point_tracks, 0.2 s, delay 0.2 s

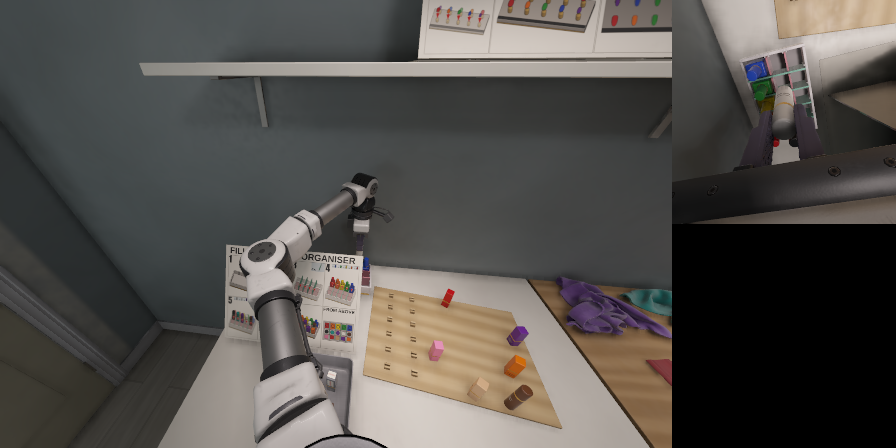R 84 72 783, 0 83 56, -13 56 -82, 22. Base. Camera 712, 0 -82 -57
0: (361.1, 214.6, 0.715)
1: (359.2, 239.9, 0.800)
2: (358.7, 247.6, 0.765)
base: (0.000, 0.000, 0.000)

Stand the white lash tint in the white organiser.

0: (359.5, 214.0, 0.718)
1: (357.6, 241.1, 0.795)
2: (357.3, 244.7, 0.778)
